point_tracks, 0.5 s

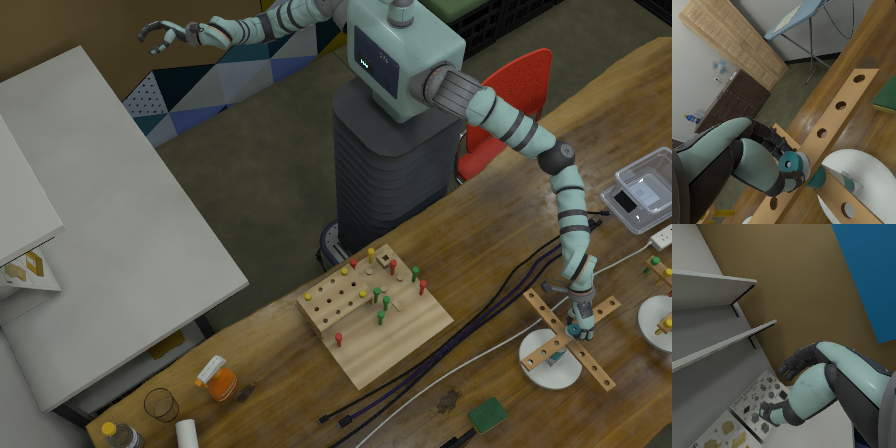R -515 -491 1718, -80 60 -6, -59 -76 28, 42, tips 13 12 104, 18 67 105, 3 67 105. L 615 271 1628, 3 48 87, -37 -81 46, 24, tips 14 -22 104, 18 -58 105, 3 -58 105. Base. Camera 1809, -3 -50 -87
0: (182.0, 17.6, 1.725)
1: (152.0, 50.8, 1.709)
2: (140.5, 35.4, 1.727)
3: (0.013, 0.012, 0.104)
4: (0.018, 0.067, 0.105)
5: (0.003, 0.067, 0.105)
10: (588.0, 311.1, 1.523)
11: (568.4, 320.5, 1.638)
12: (577.7, 335.4, 1.618)
13: (0.014, -0.022, 0.104)
14: (0.018, -0.058, 0.105)
15: (0.003, -0.058, 0.105)
base: (0.000, 0.000, 0.000)

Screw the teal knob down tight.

0: (182.1, 17.8, 1.725)
1: (152.1, 51.1, 1.709)
2: (140.6, 35.5, 1.726)
4: (0.017, 0.066, 0.105)
10: (588.5, 310.6, 1.523)
11: (574.9, 323.2, 1.634)
12: (572.3, 332.9, 1.621)
13: (0.012, -0.031, 0.102)
14: (0.018, -0.053, 0.104)
15: (0.004, -0.053, 0.104)
